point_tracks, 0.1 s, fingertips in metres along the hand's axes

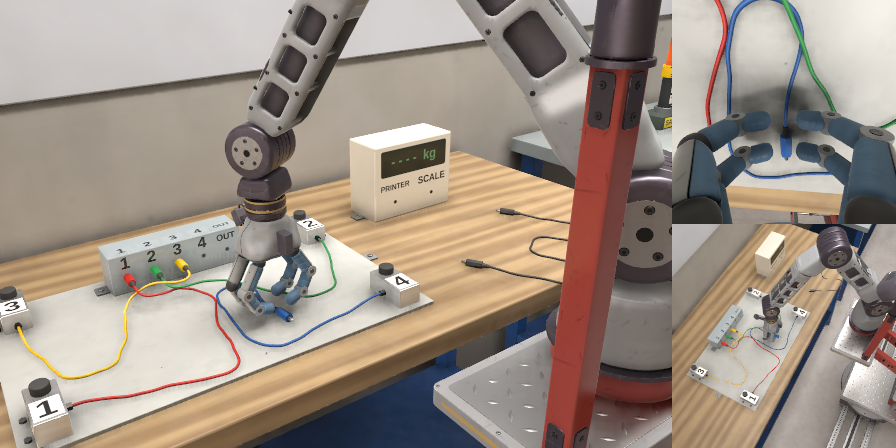R -96 123 969, 3 92 39, 76 -27 59, 23, tips 18 -19 131, 18 19 130, -18 20 130, -18 -19 131. Camera 1398, -3 -92 -40
0: (266.6, 231.8, 0.921)
1: (260.5, 308.3, 0.956)
2: (283.5, 298.6, 0.981)
3 thumb: (0.018, -0.019, 0.131)
4 index: (0.018, 0.019, 0.130)
5 middle: (-0.018, 0.020, 0.130)
6 ring: (-0.018, -0.019, 0.131)

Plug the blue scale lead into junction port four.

0: (268.1, 240.7, 0.928)
1: (262.0, 316.4, 0.963)
2: (284.6, 306.5, 0.988)
3 thumb: (0.019, -0.019, 0.131)
4 index: (0.018, 0.020, 0.131)
5 middle: (-0.018, 0.020, 0.131)
6 ring: (-0.018, -0.020, 0.131)
